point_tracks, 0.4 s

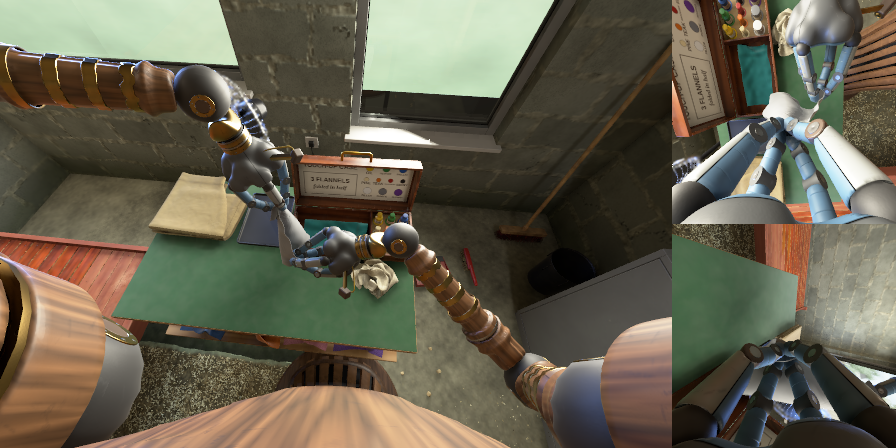R -103 96 711, -89 21 40, -29 -94 -15, 0, tips 0 -9 180, 10 0 181, -1 11 184, -11 2 184. L -142 -55 642, 25 54 81, 54 62 -58, 0, tips 0 11 181, 9 1 182, -2 -8 183, -14 -2 180. Camera 1707, 0 -53 -85
0: (336.5, 251.0, 0.662)
1: (298.4, 261.7, 0.712)
2: (296.1, 254.8, 0.709)
3: (0.000, -0.009, 0.180)
4: (0.010, 0.000, 0.181)
5: (-0.001, 0.011, 0.184)
6: (-0.011, 0.002, 0.184)
10: (253.2, 166.2, 0.545)
11: (279.3, 203.1, 0.636)
12: (276.0, 198.5, 0.648)
13: (0.000, 0.011, 0.181)
14: (0.009, 0.001, 0.182)
15: (-0.002, -0.008, 0.183)
16: (-0.014, -0.002, 0.180)

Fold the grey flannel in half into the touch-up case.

0: (344.0, 246.4, 0.635)
1: (306.9, 259.6, 0.694)
2: (304.1, 252.8, 0.692)
3: (0.000, 0.019, 0.161)
4: (-0.029, 0.000, 0.150)
5: (0.000, -0.035, 0.152)
6: (0.034, 0.000, 0.151)
10: (247.3, 168.3, 0.549)
11: (273.7, 204.8, 0.640)
12: (271.2, 199.8, 0.652)
13: (0.000, -0.005, 0.172)
14: (-0.014, 0.000, 0.168)
15: (0.000, 0.017, 0.170)
16: (0.005, 0.000, 0.168)
